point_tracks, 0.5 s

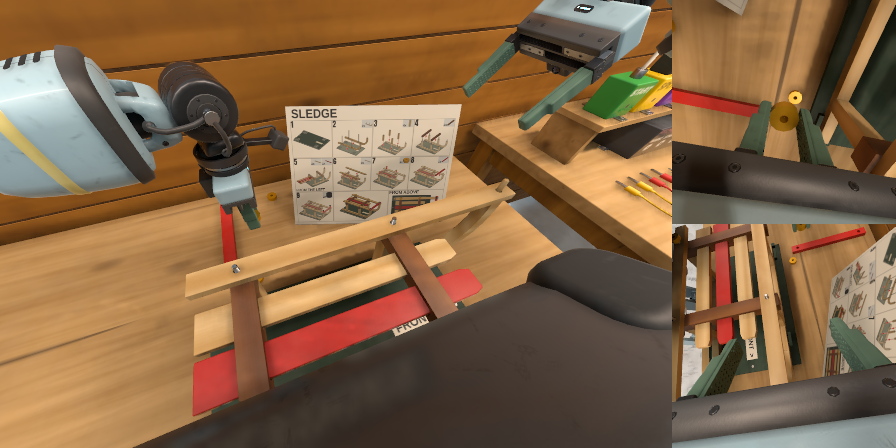R 230 -174 320, -66 63 41, -35 -74 58, 96. L -160 -16 432, 1 61 79, 34 74 -57, 29. Base. Head -20 52. Camera 515, 0 -62 -79
0: (593.0, 14.6, 0.271)
1: (532.5, 119.0, 0.286)
2: (469.4, 84.2, 0.353)
10: (227.0, 163.2, 0.337)
11: (252.8, 224.2, 0.418)
12: (249.6, 205.8, 0.446)
base: (0.000, 0.000, 0.000)
head: (-0.348, 0.908)

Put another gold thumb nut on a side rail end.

0: (593.2, 14.4, 0.271)
1: (532.6, 119.0, 0.286)
2: (469.4, 84.2, 0.353)
10: (190.2, 132.7, 0.243)
11: (232.0, 212.1, 0.332)
12: (230.9, 202.7, 0.343)
